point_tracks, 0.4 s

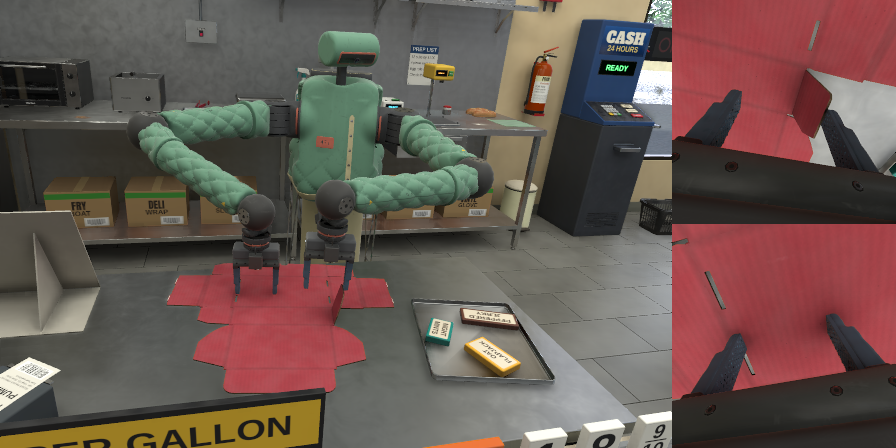R -203 165 1238, -6 92 38, 99 3 10, 82. L -23 139 1138, -10 93 37, 99 6 12, 82. Base. Camera 1445, 6 -92 -38
0: (255.5, 244.8, 1.192)
1: (235.0, 287.2, 1.232)
2: (275.5, 287.8, 1.243)
10: (330.3, 235.6, 1.095)
11: (346.7, 283.4, 1.145)
12: (303.4, 281.3, 1.132)
base: (0.000, 0.000, 0.000)

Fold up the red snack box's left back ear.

0: (254.8, 250.6, 1.198)
1: (234.8, 292.7, 1.238)
2: (275.0, 293.0, 1.248)
10: (308.8, 245.5, 1.099)
11: (318.8, 294.4, 1.150)
12: (276.3, 287.3, 1.132)
